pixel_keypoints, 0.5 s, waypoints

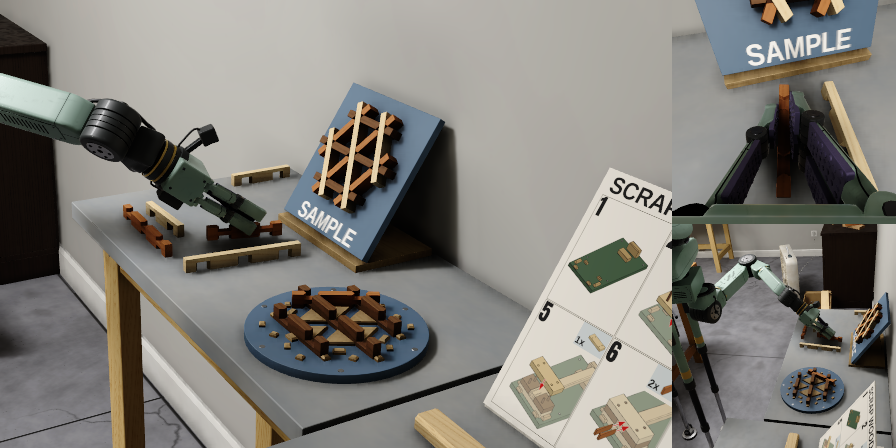R -135 -13 1513, 75 49 45, 29 37 -88, 11. Base. Camera 609, 4 -93 -38

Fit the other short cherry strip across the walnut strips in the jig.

R361394444426457441429464446
